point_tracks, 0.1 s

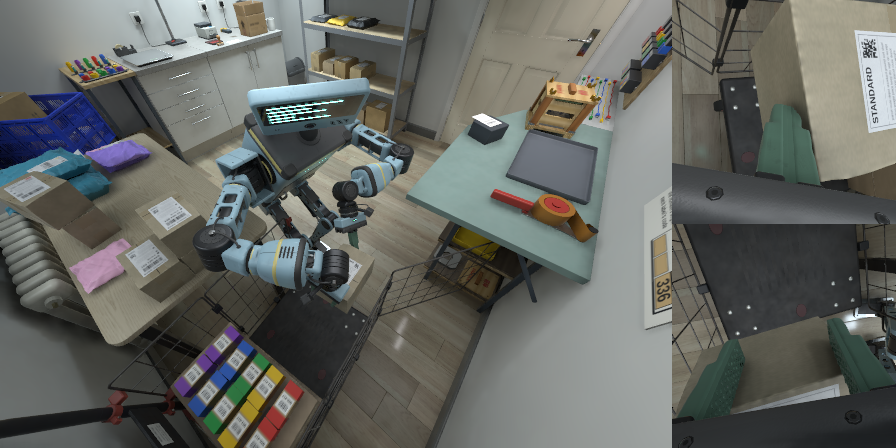R -38 229 755, -17 58 80, -82 -53 21, 66. L 69 87 854, 18 96 21, -79 27 -55, 0. Base. Camera 1490, -2 -64 -77
0: (328.9, 280.1, 0.659)
1: (334.1, 302.8, 0.746)
2: (312.3, 286.8, 0.764)
10: (348.5, 215.0, 0.829)
11: (352.0, 248.0, 0.849)
12: (356.1, 246.2, 0.860)
base: (0.000, 0.000, 0.000)

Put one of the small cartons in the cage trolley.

0: (333.1, 284.8, 0.702)
1: (337.9, 305.9, 0.788)
2: (317.1, 290.8, 0.806)
10: (350.2, 224.1, 0.862)
11: (351.3, 256.0, 0.881)
12: (355.4, 254.4, 0.892)
